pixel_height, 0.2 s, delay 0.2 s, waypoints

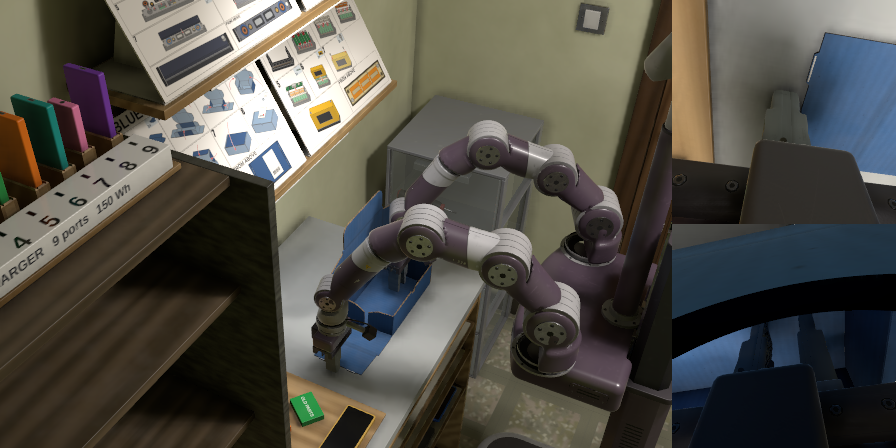R 150 1322 1503, -2 100 3, 49 -2 87, 25. L -16 1330 1224, 0 100 0, 48 -1 88, 0. Base. Camera 1347, 0 60 80, 100 1 0

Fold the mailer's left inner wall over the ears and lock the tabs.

R397288003500500501500 L333367007500501501500 B500500500
